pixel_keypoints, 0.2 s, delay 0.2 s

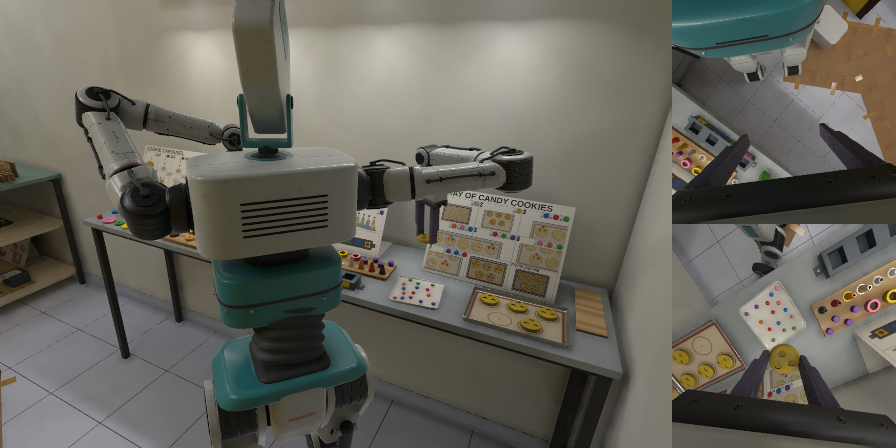R 287 38 1284, 7 91 41, -44 -34 83, 54. L -263 18 1132, -1 93 38, -94 13 -33, 128. Base. Camera 688, 1 -93 -38

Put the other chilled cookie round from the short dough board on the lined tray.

R591464498596523502584511496 L403447499379514499433503499 B499500391
